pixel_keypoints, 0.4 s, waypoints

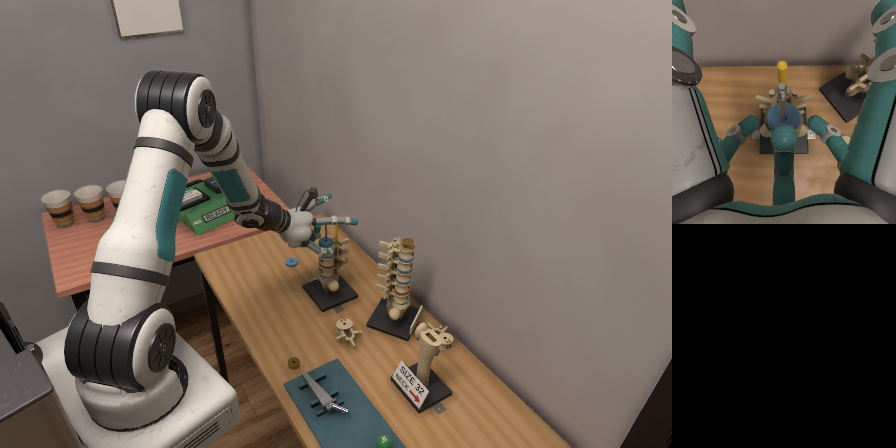R -28 37 1299, 68 28 68, -13 95 -26, 99, tips 0 -115 132, 103 -33 136, 21 30 146, 12 -17 93, -36 -12 146. Base. Camera 963, 1 -83 -56

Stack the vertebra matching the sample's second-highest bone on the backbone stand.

R448502492486487494480556492t500502502i499500501m504505500r500500500l495498500
